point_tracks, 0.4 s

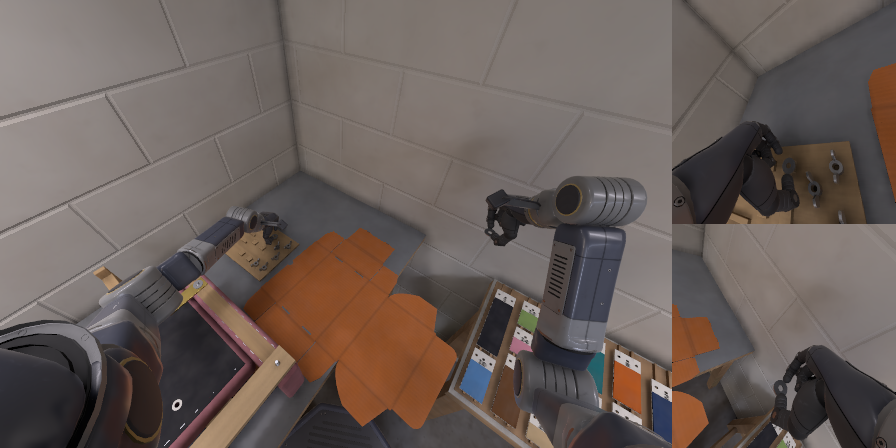R 353 21 568, 0 67 75, 16 -74 66, 8, tips 18 30 107, 18 62 108, 7 44 65, -10 42 58, -21 41 52. L -229 43 923, 0 67 75, -14 74 -66, 19, tips 17 -23 106, 17 -70 107, 7 -44 74, -10 -40 66, -22 -39 60. Base. Camera 740, 0 -67 -75
0: (519.8, 192.3, 0.478)
1: (492.4, 237.4, 0.558)
2: (489.3, 227.8, 0.577)
3: (0.018, 0.030, 0.107)
4: (0.018, 0.062, 0.108)
5: (0.007, 0.044, 0.065)
6: (-0.010, 0.042, 0.058)
7: (-0.021, 0.041, 0.052)
10: (266.0, 211.8, 0.833)
11: (271.1, 238.7, 0.910)
12: (274.3, 230.6, 0.936)
13: (0.017, -0.023, 0.106)
14: (0.017, -0.070, 0.107)
15: (0.007, -0.044, 0.074)
16: (-0.010, -0.040, 0.066)
17: (-0.022, -0.039, 0.060)
base: (0.000, 0.000, 0.000)

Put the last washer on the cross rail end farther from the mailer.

0: (519.8, 192.3, 0.478)
1: (491.9, 235.9, 0.561)
2: (489.8, 229.2, 0.574)
3: (0.018, 0.034, 0.105)
4: (0.019, 0.056, 0.105)
6: (-0.010, 0.042, 0.057)
7: (-0.021, 0.040, 0.053)
10: (266.7, 214.3, 0.842)
11: (271.7, 240.7, 0.919)
12: (274.9, 232.6, 0.945)
14: (0.017, -0.070, 0.108)
17: (-0.021, -0.039, 0.060)
